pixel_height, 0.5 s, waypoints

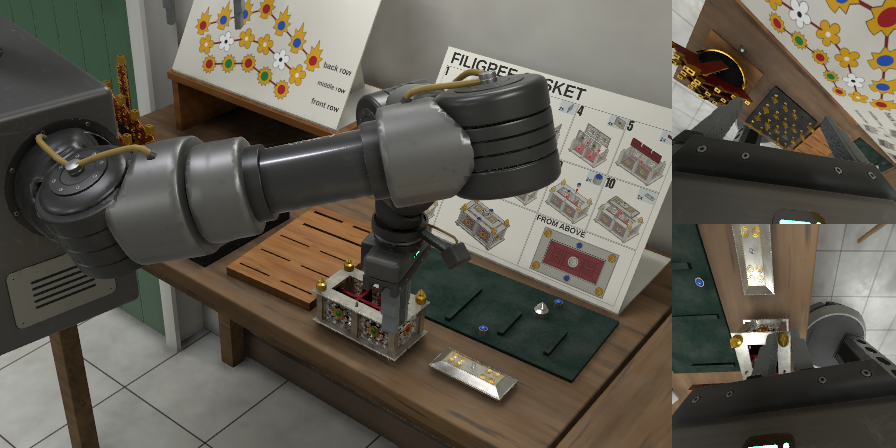R 81 714 930, 0 100 0, -45 0 -89, 20. L -221 500 1483, 0 100 0, 98 0 -20, 110. Base. Camera 788, 0 52 85, 100 -1 0

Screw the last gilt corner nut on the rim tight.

R394316073500373500501 L204018287 B500500500
